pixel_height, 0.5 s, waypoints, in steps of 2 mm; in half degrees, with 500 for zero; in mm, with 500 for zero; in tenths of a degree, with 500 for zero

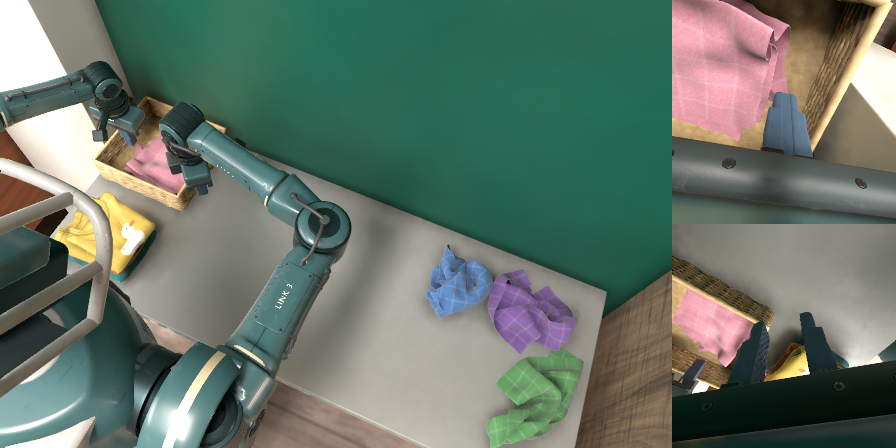R -231 943 610, -5 99 11, 31 12 -94, 31. L -439 1070 806, -1 100 5, -92 -3 38, 0. Base. Camera 1911, 4 88 48, 100 -5 0

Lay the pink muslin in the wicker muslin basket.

R199180484 L137147399499500498500 B500500500
